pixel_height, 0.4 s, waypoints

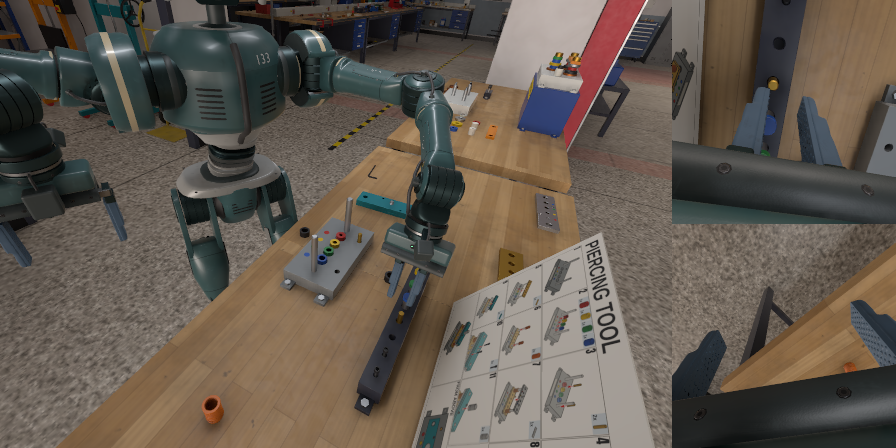R -373 343 370, -1 100 0, 84 1 54, 110. L 149 454 393, -14 96 -23, -87 -1 50, 26. Base. Camera 549, 4 61 79, 100 -6 0

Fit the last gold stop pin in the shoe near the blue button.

R074242206 L404301090502495498500 B500500500
